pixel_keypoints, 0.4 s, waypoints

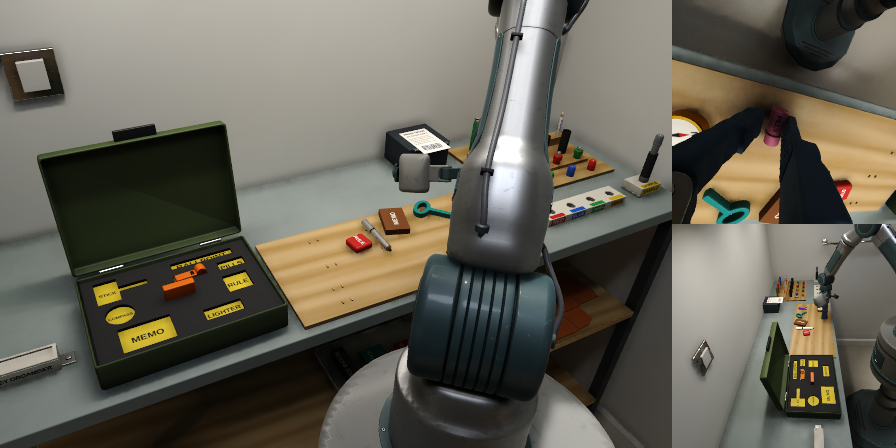R 235 55 1122, -21 85 48, -88 6 -48, 26. Base. Camera 1572, 2 -82 -57

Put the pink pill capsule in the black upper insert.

R638461500624540498611542503 B500500500
